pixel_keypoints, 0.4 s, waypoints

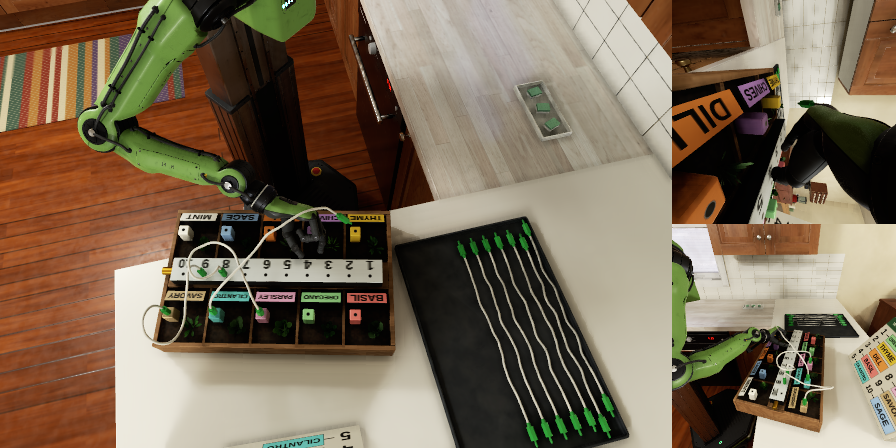R -57 58 965, 26 94 21, 97 -26 -5, 16, tips 15 25 124, 15 69 125, 6 43 74, -10 40 67. Base. Camera 1934, -2 -43 -90

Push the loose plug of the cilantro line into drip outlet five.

R455443519469522514486511514t501500500i500500500m500500500r500500500 B500500500
